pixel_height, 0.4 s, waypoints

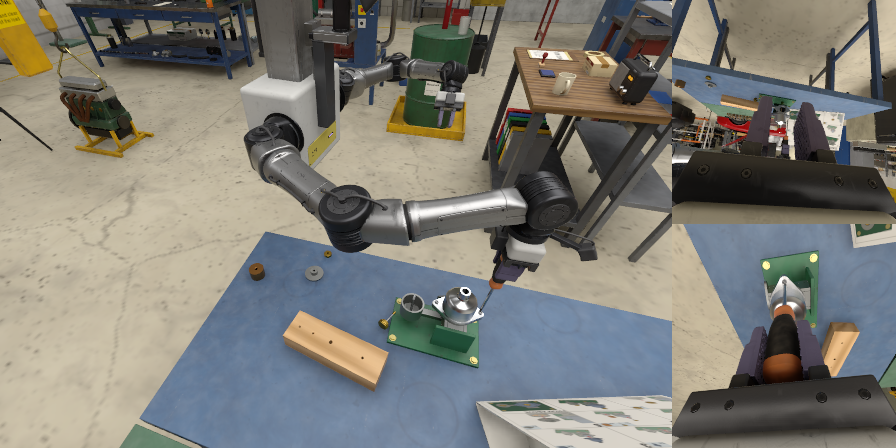R 331 506 397, -1 100 0, -26 0 -97, 29. L 387 530 1084, -15 82 -56, 97 1 -25, 26. Base. Camera 787, -2 69 73, 100 2 0

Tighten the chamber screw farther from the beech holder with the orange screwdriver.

R504266282501388500471 L444122257500500500500
